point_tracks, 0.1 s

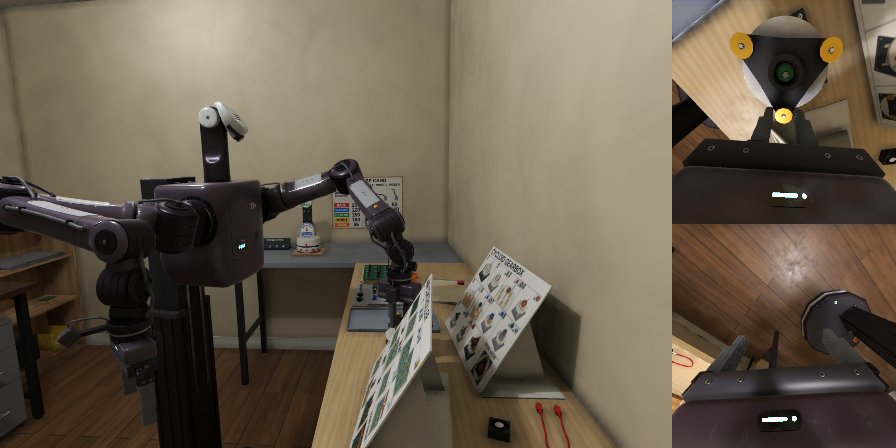R -343 308 698, 3 99 16, -65 -10 75, 110. L 174 275 1096, 3 99 15, 78 7 -62, 31. Base. Camera 545, -3 -99 -15
0: (130.4, 334.8, 0.680)
1: (149.4, 417.0, 0.649)
2: (128.4, 384.8, 0.747)
10: (398.5, 281.0, 1.077)
11: (406.9, 325.6, 1.080)
12: (390.7, 321.3, 1.111)
base: (0.000, 0.000, 0.000)

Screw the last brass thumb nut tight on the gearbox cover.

0: (130.6, 334.7, 0.680)
1: (149.5, 417.0, 0.649)
2: (128.5, 384.8, 0.747)
10: (398.3, 281.1, 1.078)
11: (408.8, 325.6, 1.079)
12: (388.8, 321.4, 1.112)
